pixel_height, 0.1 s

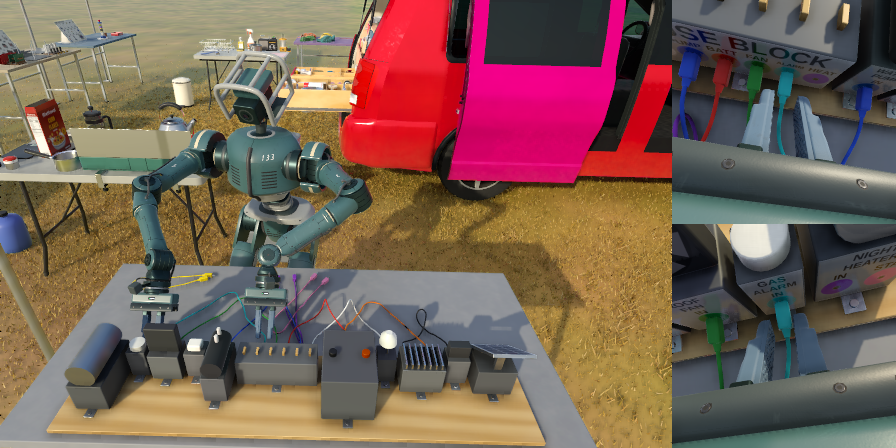R -475 837 764, -2 75 -66, -100 0 3, 20. L -174 820 772, -2 75 -67, -100 0 4, 20. Base. Camera 894, 1 52 85, 100 -2 0

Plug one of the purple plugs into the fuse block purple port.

R151335064500500500500 L267325083500516500500 B500500500
